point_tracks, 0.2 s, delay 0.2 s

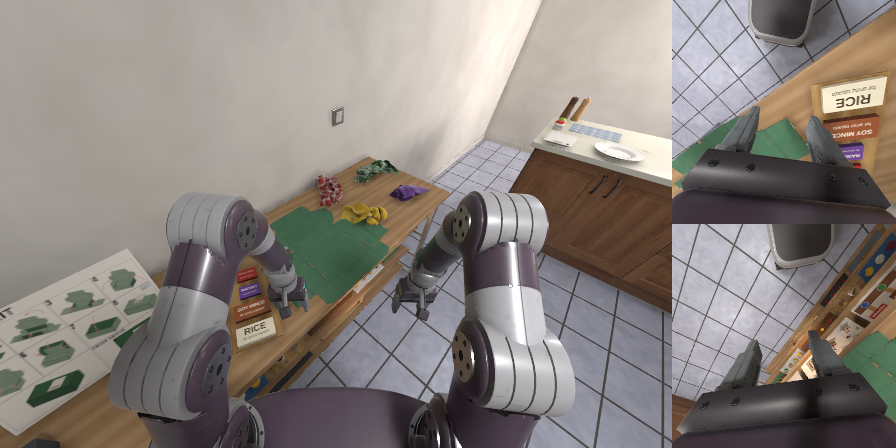R 215 253 738, -6 72 69, -100 -4 -5, 66. L -128 250 739, 6 72 69, -100 4 5, 66. Base. Camera 1680, 0 -72 -69
0: (417.7, 284.8, 0.656)
1: (420.0, 307.0, 0.740)
2: (392.0, 306.3, 0.736)
10: (284.5, 283.5, 0.657)
11: (278.7, 305.8, 0.741)
12: (306.7, 305.0, 0.737)
base: (0.000, 0.000, 0.000)

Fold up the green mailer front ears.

0: (418.5, 284.7, 0.657)
1: (420.6, 306.9, 0.741)
2: (392.7, 306.2, 0.737)
10: (285.6, 283.2, 0.658)
11: (279.5, 305.5, 0.742)
12: (307.6, 304.8, 0.738)
base: (0.026, -0.057, 0.105)
